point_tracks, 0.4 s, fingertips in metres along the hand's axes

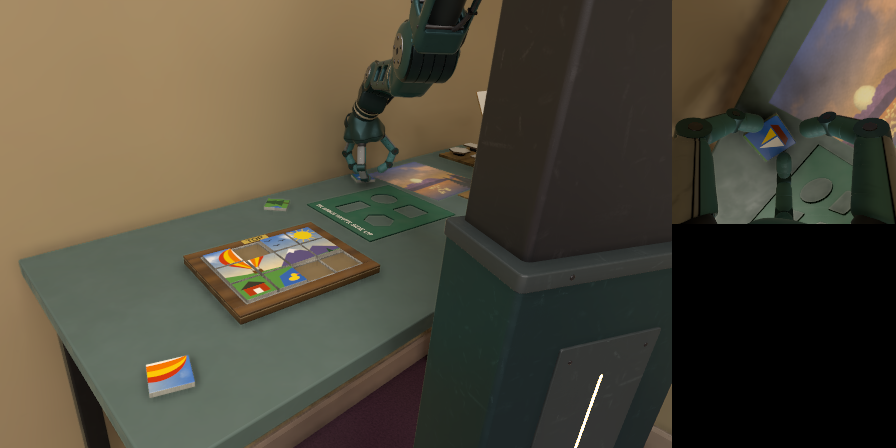R 83 -118 1147, 15 87 46, 70 23 -68, 47, tips 0 -35 141, 24 14 136, -28 16 138. Base. Camera 376, 4 -91 -42
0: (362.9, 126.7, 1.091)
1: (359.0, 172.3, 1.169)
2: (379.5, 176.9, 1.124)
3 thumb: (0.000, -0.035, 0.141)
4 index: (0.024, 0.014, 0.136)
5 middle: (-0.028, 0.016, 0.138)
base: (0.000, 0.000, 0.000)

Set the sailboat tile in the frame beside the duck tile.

0: (363.6, 116.3, 1.079)
1: (362.5, 163.7, 1.150)
2: (377.4, 166.5, 1.119)
3 thumb: (0.000, -0.023, 0.133)
4 index: (0.016, 0.009, 0.132)
5 middle: (-0.017, 0.009, 0.132)
